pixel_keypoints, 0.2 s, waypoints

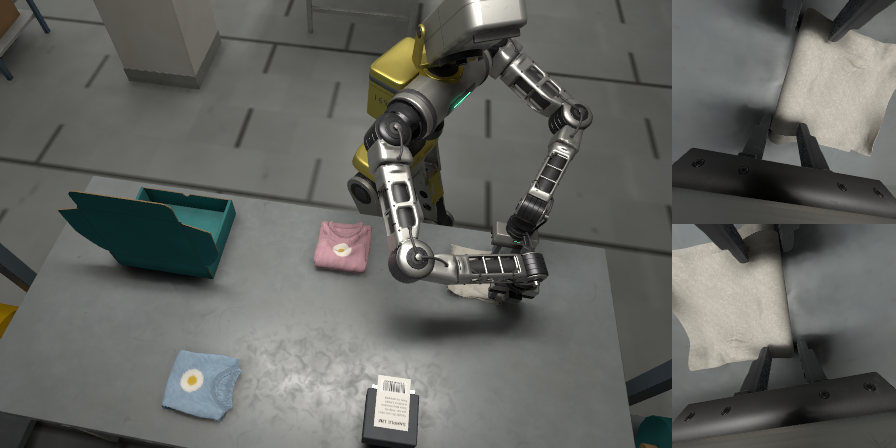R 441 192 1271, -3 44 90, 98 18 -5, 37. L 468 93 1335, -7 61 79, -98 -18 5, 37. Base. Camera 1207, 0 -54 -84

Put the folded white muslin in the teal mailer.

R678585507 L679512505654548505674553505 B500500500
